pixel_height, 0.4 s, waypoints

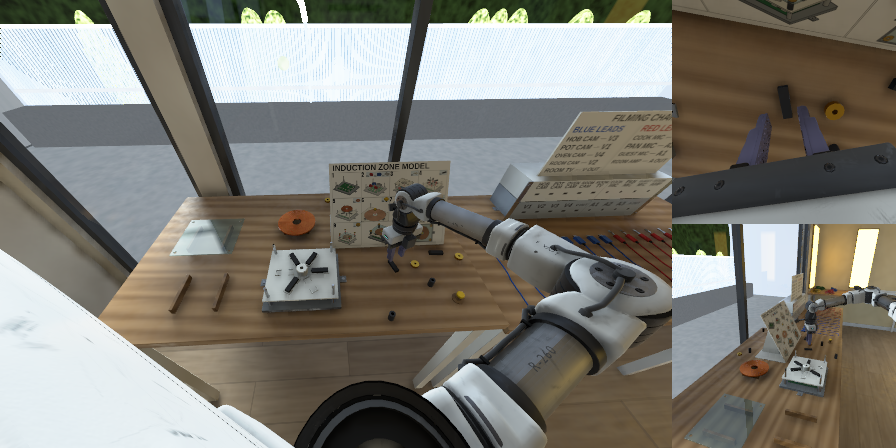R 194 566 465, 0 100 0, 90 0 43, 33. Base. Camera 629, 0 68 73, 100 0 0

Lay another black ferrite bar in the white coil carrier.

R393261024500506500500
